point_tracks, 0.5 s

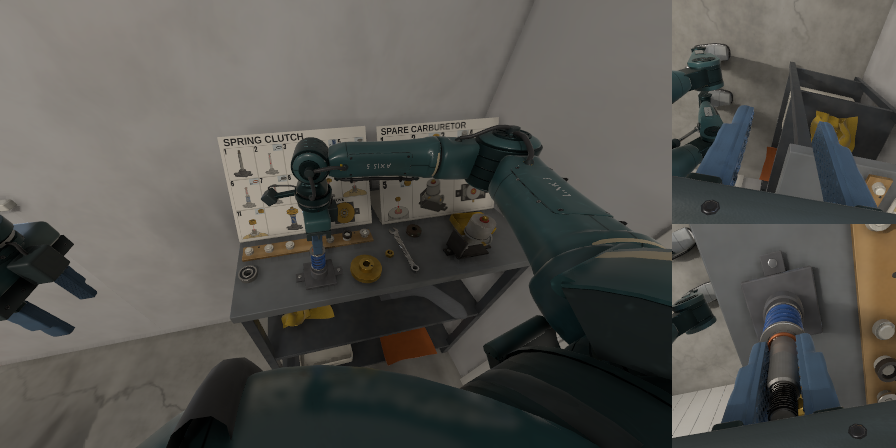R -44 47 516, -1 73 68, -20 -67 72, 20. L -381 123 323, 0 74 67, -20 -66 72, 46. Base. Camera 505, 0 -74 -68
0: (313.1, 202.0, 0.435)
1: (317.2, 250.1, 0.502)
2: (314.7, 237.4, 0.531)
10: (-17.2, 254.3, 0.242)
11: (84.6, 288.2, 0.347)
12: (54.8, 330.9, 0.299)
base: (0.000, 0.000, 0.000)

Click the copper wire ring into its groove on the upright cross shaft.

0: (313.3, 205.2, 0.440)
1: (317.4, 252.4, 0.507)
2: (315.0, 239.7, 0.536)
10: (-17.1, 254.2, 0.242)
11: (84.7, 288.2, 0.347)
12: (54.9, 330.9, 0.299)
